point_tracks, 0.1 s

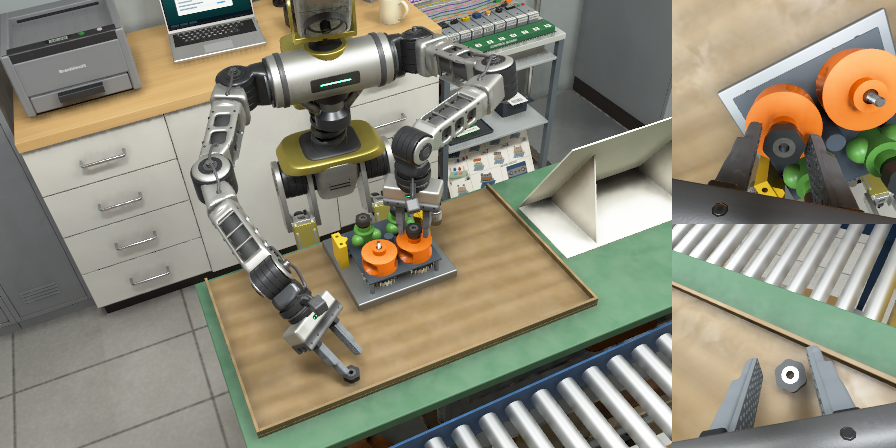R 22 248 1227, 66 73 18, -51 61 -61, 41. L 160 10 1370, 9 75 66, -95 -14 29, 40. Base. Camera 1065, -9 -74 -66
0: (303.4, 311.8, 1.205)
1: (355.2, 345.6, 1.245)
2: (338.9, 369.9, 1.208)
10: (411.9, 182.2, 1.291)
11: (398.8, 226.0, 1.378)
12: (427.2, 230.1, 1.361)
base: (0.000, 0.000, 0.000)

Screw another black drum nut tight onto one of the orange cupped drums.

0: (303.4, 311.8, 1.205)
1: (355.1, 345.7, 1.245)
2: (338.8, 369.9, 1.208)
10: (411.7, 182.1, 1.291)
11: (398.6, 230.7, 1.368)
12: (426.9, 225.3, 1.372)
